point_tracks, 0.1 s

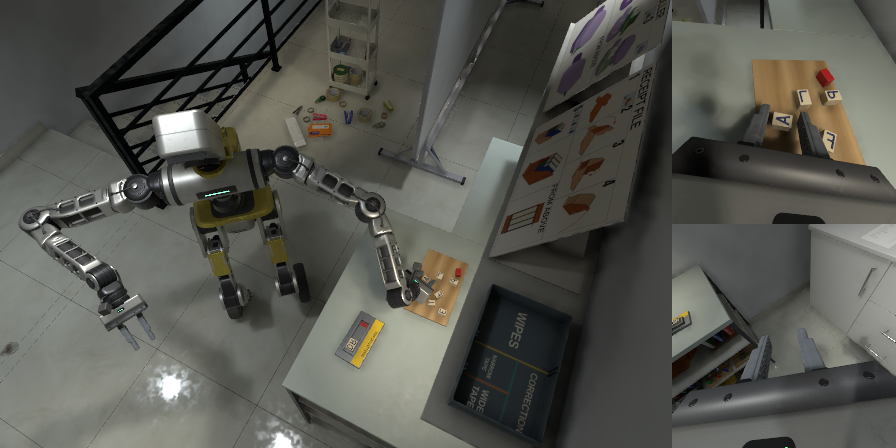R -534 324 1237, 49 86 13, -81 51 -28, 36. L 308 186 1520, 56 -18 81, 72 58 -38, 39. Base. Camera 1439, -3 -52 -85
0: (118.5, 303.5, 1.222)
1: (151.9, 333.9, 1.245)
2: (133.1, 345.6, 1.229)
10: (410.3, 287.8, 1.423)
11: (432.2, 282.8, 1.508)
12: (418.5, 272.1, 1.531)
base: (0.000, 0.000, 0.000)

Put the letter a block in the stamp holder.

10: (410.4, 287.8, 1.424)
11: (432.3, 282.9, 1.510)
12: (418.6, 272.2, 1.532)
